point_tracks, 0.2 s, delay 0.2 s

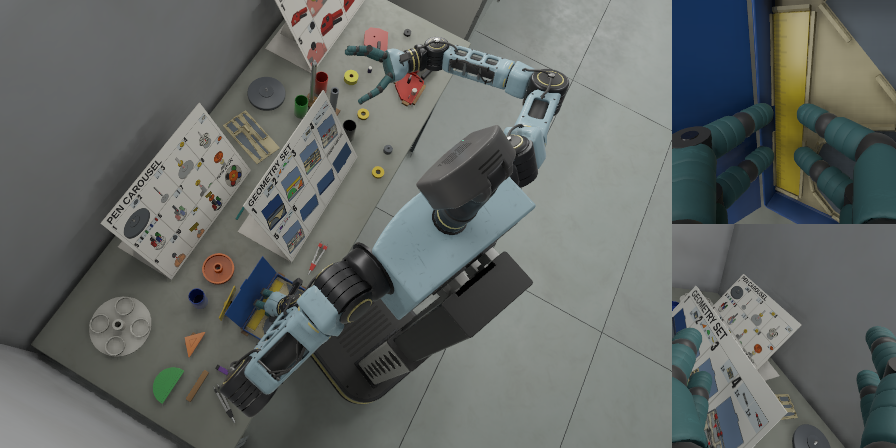R 57 -391 1397, -95 29 -11, -27 -95 -12, 112, tips 19 -66 131, 19 66 131, -19 66 131, -19 -66 131. L -198 233 1532, -49 7 87, 72 59 36, 16, tips 19 17 131, 19 -15 131, -19 -16 131, -19 16 131. Base. Camera 1560, 9 -34 -93
0: (399.5, 62.5, 1.410)
1: (363.3, 98.7, 1.404)
2: (349.9, 49.2, 1.389)
3: (0.019, -0.066, 0.131)
4: (0.019, 0.066, 0.131)
5: (-0.019, 0.066, 0.131)
6: (-0.019, -0.066, 0.131)
10: (283.1, 306.7, 1.427)
11: (271.0, 307.3, 1.538)
12: (261.5, 300.6, 1.525)
13: (0.019, 0.017, 0.131)
14: (0.019, -0.015, 0.131)
15: (-0.019, -0.016, 0.131)
16: (-0.019, 0.016, 0.131)
base: (0.000, 0.000, 0.000)

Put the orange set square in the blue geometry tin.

0: (399.5, 62.5, 1.410)
1: (363.4, 98.6, 1.404)
2: (349.9, 49.1, 1.389)
10: (283.5, 306.0, 1.413)
11: (271.7, 306.8, 1.524)
12: (261.2, 299.5, 1.510)
13: (0.019, 0.018, 0.131)
14: (0.019, -0.018, 0.131)
15: (-0.019, -0.018, 0.131)
16: (-0.019, 0.017, 0.131)
